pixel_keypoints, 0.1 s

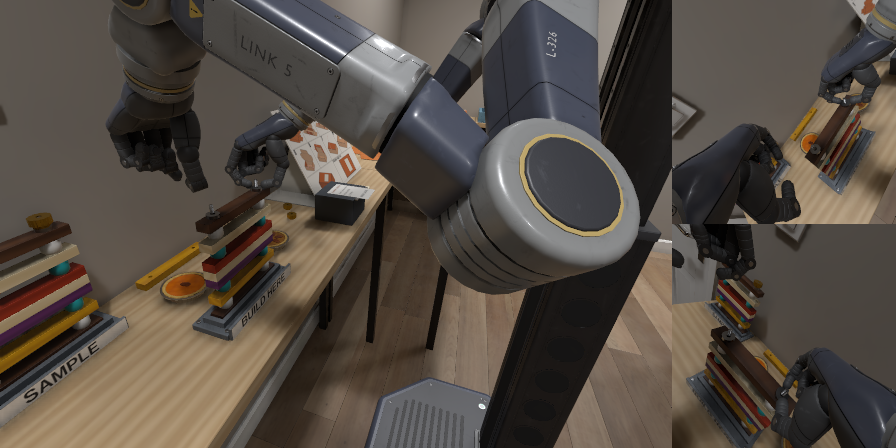R -142 -60 612, -10 94 33, -99 -9 -4, 6, tips 17 32 106, 18 61 109, 6 44 64, -10 42 57, -22 42 52. L -186 -45 424, 3 88 48, 70 32 -63, 18, tips 17 -24 106, 17 -70 108, 6 -44 74, -10 -41 65, -21 -39 60. Base. Camera 412, 2 -90 -44

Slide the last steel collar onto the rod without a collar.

R422344500429449500412447500t500499500i500501500m500500500r500500500l501499501 L322289500357451497342438504t500500501i500500500m500500500r500500499l500500500 B500500500
